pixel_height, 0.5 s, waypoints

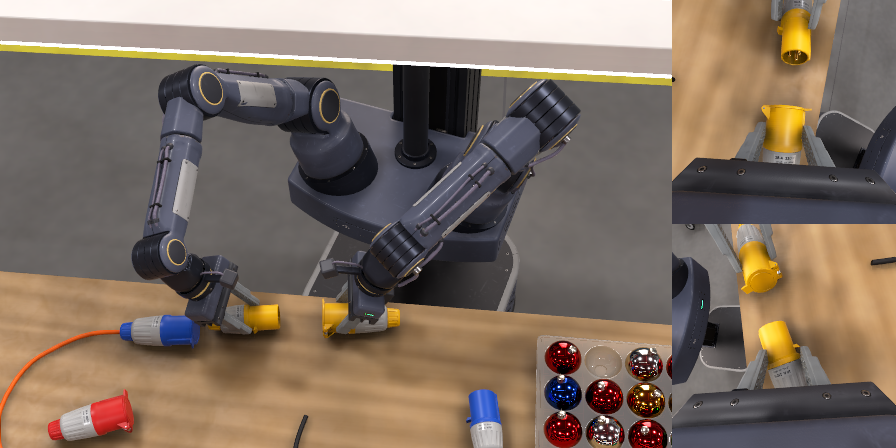R -242 1515 956, 52 85 3, -23 17 -96, 44. L -74 1517 955, -43 90 6, -1 -7 100, 49. Base. Camera 1564, -5 80 60, 100 6 0

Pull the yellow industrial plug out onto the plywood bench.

R246314047500499500515 L343312048500500500515 B500500500
